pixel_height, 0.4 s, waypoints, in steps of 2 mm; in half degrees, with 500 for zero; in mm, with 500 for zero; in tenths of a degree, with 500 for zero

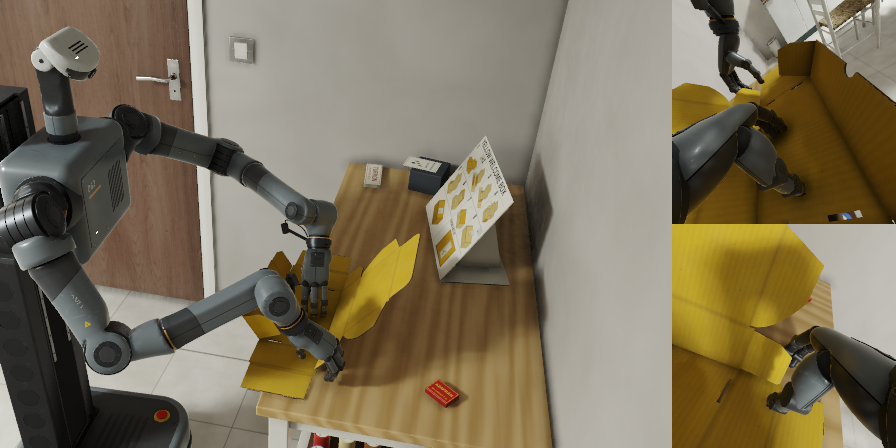R 19 1052 1115, -6 96 27, 94 14 -30, 52, tips 17 12 124, 27 81 124, 6 81 124, -16 82 121. L -5 1072 1348, 1 100 -1, -1 1 100, 77, tips 17 1 124, 28 -93 125, 6 -92 124, -17 -95 121. Base. Camera 1870, 3 53 85, 100 -6 0

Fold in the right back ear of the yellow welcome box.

R297342409500500500501t500500500i500501501m500500500r500500500 L308303393501500501499t500499500i500500500m500499501r500500500 B500500500
